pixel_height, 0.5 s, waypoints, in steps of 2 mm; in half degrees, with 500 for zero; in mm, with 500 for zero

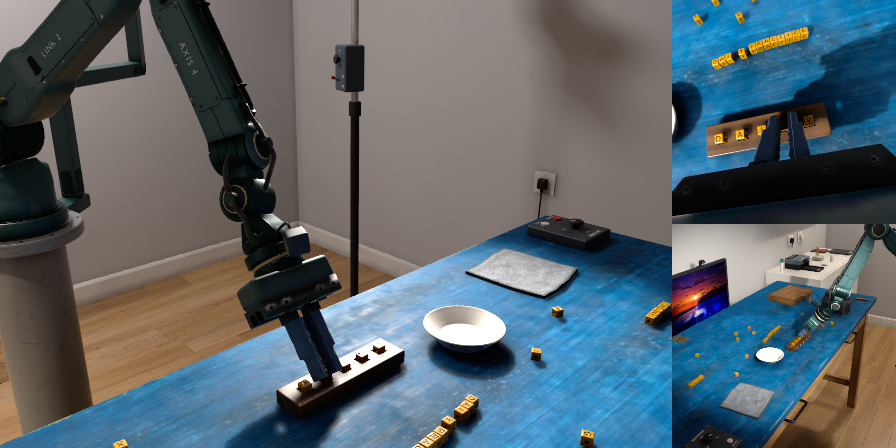R -16 381 593, 42 78 -47, -74 0 -67, 11. Camera 1216, 0 33 94, 100 1 0

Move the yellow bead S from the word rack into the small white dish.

R329347427500498500489
